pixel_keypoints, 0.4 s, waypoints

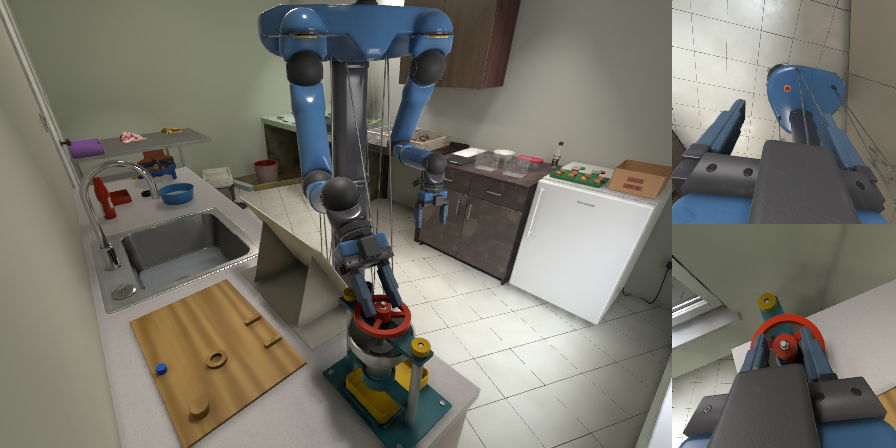R 82 142 560, 33 89 -32, -91 21 -36, 43. L 358 -8 1207, 4 93 37, -95 15 -26, 94. Base. Camera 634, -2 -89 -46

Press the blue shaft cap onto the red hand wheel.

R515506495554589496524605495 L595450501 B500500500
